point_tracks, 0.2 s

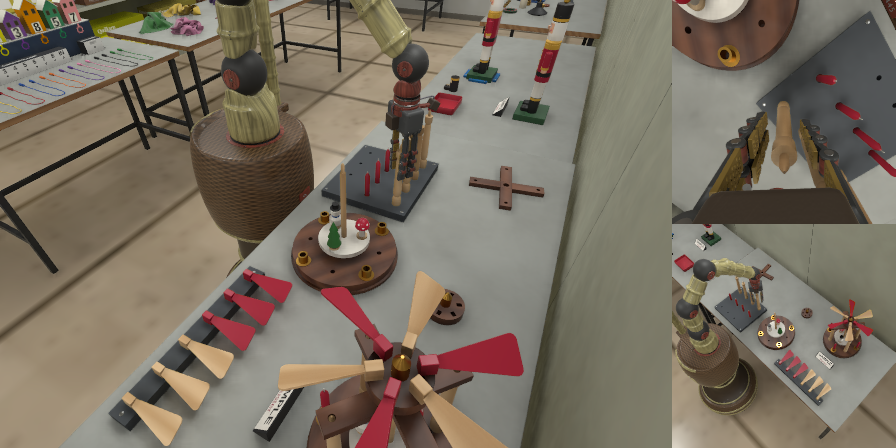R 175 -157 1072, 2 75 67, -42 -60 68, 43. Base. Camera 726, -3 -75 -66
0: (402.9, 125.8, 0.992)
1: (405.1, 171.7, 1.050)
2: (392.8, 160.1, 1.093)
base: (0.000, 0.000, 0.000)

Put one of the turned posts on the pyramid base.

0: (401.2, 139.5, 1.018)
1: (403.6, 183.5, 1.076)
2: (391.7, 171.9, 1.120)
